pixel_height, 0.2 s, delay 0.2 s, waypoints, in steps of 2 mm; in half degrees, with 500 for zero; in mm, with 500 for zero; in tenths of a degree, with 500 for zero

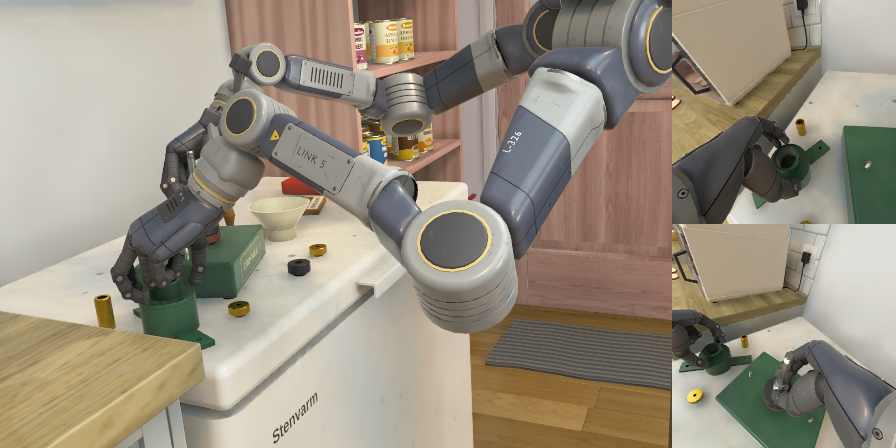R -222 240 1026, 7 89 -45, -99 0 -14, 17, tips 15 31 124, 24 62 126, 6 63 125, -10 40 61, -21 40 56. L -235 295 840, -15 93 33, 91 0 42, 56, tips 15 -12 124, 24 -81 125, 6 -83 125, -10 -40 65, -22 -39 59. Base. Camera 1208, -2 27 96, 100 8 0

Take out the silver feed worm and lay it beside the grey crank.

R195190492500500500486t501511497i498493497m500497499r500500497l500501497 L163266467500502500499t500500500i500499500m500502501r500500501l500500500 B500500500
